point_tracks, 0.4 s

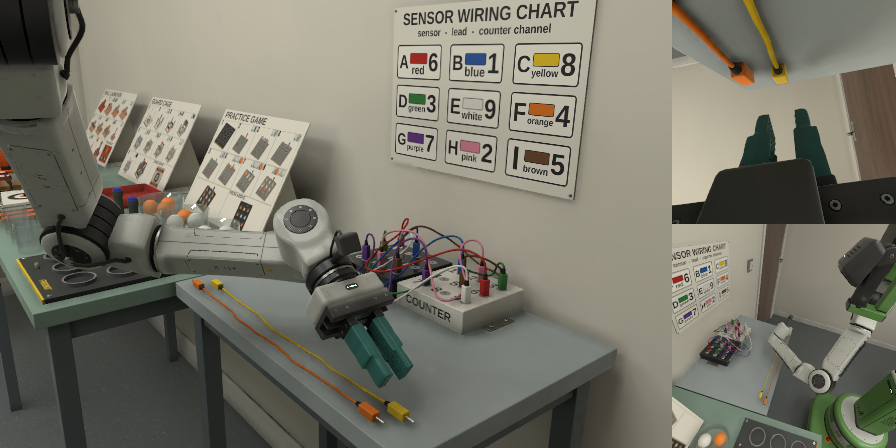R 65 171 693, 49 71 -50, 81 -17 56, 21. Base. Camera 418, 0 -96 -28
0: (339.5, 289.9, 0.753)
1: (376.5, 373.4, 0.682)
2: (402.8, 362.8, 0.704)
base: (0.000, 0.000, 0.000)

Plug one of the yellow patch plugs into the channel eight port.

0: (339.7, 296.9, 0.754)
1: (376.6, 381.3, 0.682)
2: (402.8, 370.5, 0.705)
